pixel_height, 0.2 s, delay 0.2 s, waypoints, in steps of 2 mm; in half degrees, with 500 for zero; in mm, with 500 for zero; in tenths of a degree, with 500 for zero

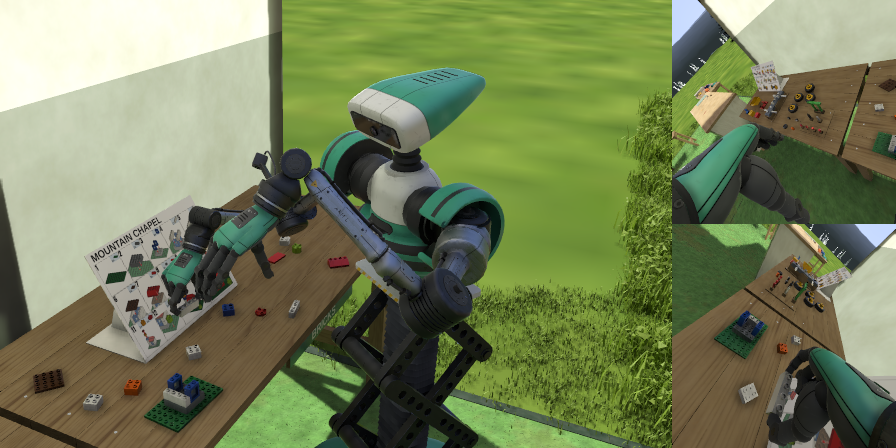R -341 885 1364, 1 100 0, -49 1 -87, 39, tips 15 9 118, 15 83 118, 6 45 63, -10 42 56, -22 41 51. L -151 559 945, 0 100 0, 86 0 50, 96, tips 15 12 123, 21 -106 124, 4 -106 125, -13 -107 122, -28 -104 102. Base. Camera 1798, 1 43 90, 100 -3 0

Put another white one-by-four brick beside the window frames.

R177322456500567501485t501511498i501490499m500500500r500501499l501500500 L235279619500500500500 B500500500
